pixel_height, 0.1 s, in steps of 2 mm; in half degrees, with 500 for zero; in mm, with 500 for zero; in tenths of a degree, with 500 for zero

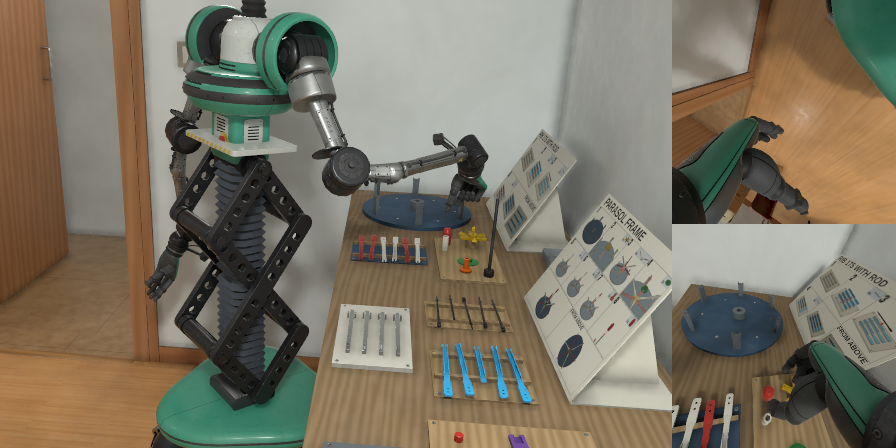R 335 538 1732, -29 94 20, 57 0 82, 29, tips 15 16 124, 15 77 125, 6 44 74, -10 40 66, -22 39 60. L -557 938 1981, -60 51 -62, 1 -76 -65, 96, tips 15 12 123, 21 -106 124, 4 -106 125, -13 -107 122, -28 -104 102. Base. Camera 1426, 1 33 94, 100 -4 0

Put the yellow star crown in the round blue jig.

R452203445500500501501t500500500i501500500m500500500r500500499l500500499 L151289244t500500500 B500500500
